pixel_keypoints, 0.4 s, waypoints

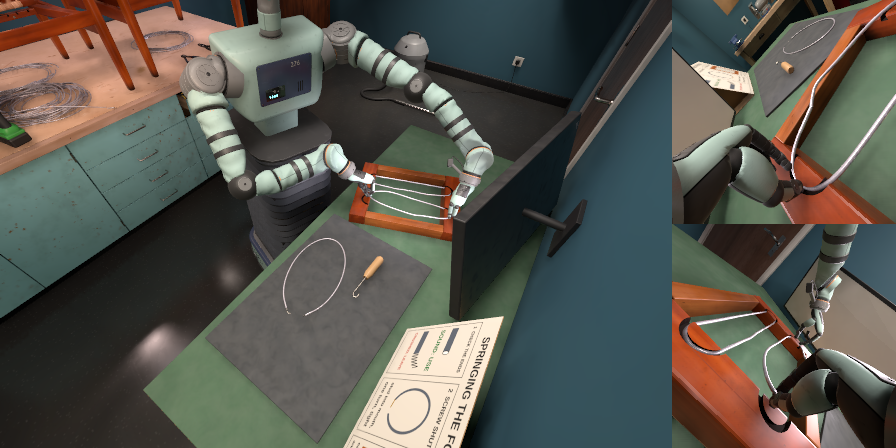R 115 -105 1124, 22 68 69, 94 3 -33, 0, tips 13 36 104, 14 45 106, 6 38 52. L 388 -35 1071, 1 63 78, 47 -69 55, 7, tips 12 -25 104, 13 -53 105, 5 -37 62. Base. Camera 834, 1 -65 -76

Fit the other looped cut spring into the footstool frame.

R526413500t507539472i510459469m500499501 L626437516615478505613486495t499500500i499496501m499500500 B500500500
